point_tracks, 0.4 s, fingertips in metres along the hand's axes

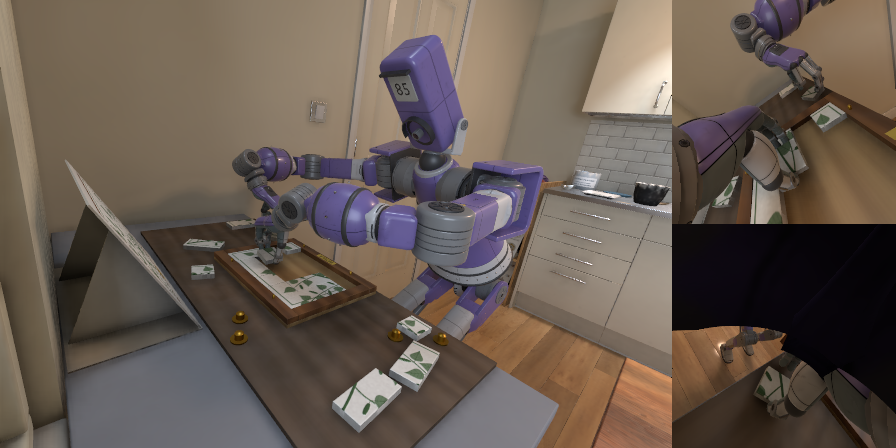R -200 13 1029, -11 95 30, 91 22 -34, 56, tips 15 11 124, 24 82 125, 6 83 125, -10 40 66. L -171 74 824, -22 87 44, 61 47 -63, 45, tips 15 -16 125, 24 -76 125, 6 -76 125, -11 -43 56. Base. Camera 383, 11 -95 -30
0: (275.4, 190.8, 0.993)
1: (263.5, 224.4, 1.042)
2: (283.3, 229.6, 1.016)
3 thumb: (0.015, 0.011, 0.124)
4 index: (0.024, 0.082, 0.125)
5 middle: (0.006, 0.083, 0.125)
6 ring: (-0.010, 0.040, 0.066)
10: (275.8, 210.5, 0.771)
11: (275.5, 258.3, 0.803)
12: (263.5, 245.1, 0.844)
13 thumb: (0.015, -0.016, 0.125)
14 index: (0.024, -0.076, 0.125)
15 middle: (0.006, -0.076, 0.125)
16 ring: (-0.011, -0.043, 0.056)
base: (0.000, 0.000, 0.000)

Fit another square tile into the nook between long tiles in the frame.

0: (275.3, 190.7, 0.993)
1: (263.4, 224.3, 1.042)
2: (283.3, 229.5, 1.015)
6 ring: (-0.010, 0.040, 0.065)
10: (275.5, 214.3, 0.774)
11: (273.7, 260.2, 0.811)
12: (264.5, 250.0, 0.842)
13 thumb: (0.015, -0.029, 0.123)
14 index: (0.023, -0.069, 0.124)
15 middle: (0.006, -0.070, 0.123)
